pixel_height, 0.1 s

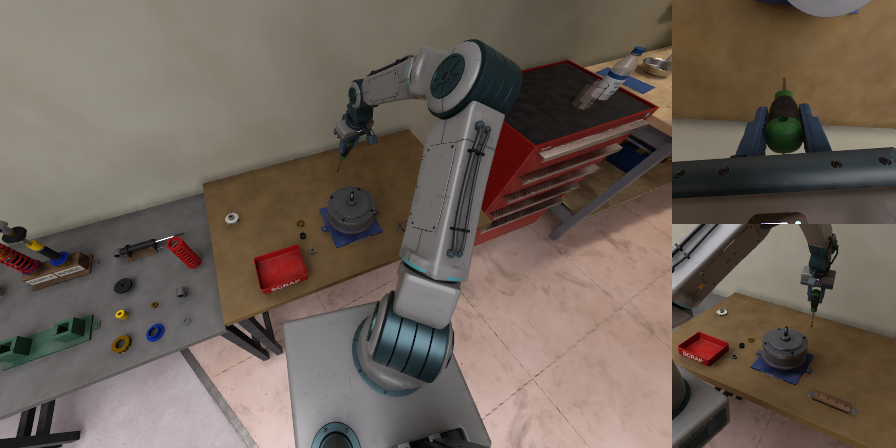R 37 579 713, -17 95 24, -84 -1 -55, 31. Base. Head -12 55. Camera 795, 0 82 57, 100 0 0

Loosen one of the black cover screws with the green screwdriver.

R346143238483538492490 B500500500 E500500
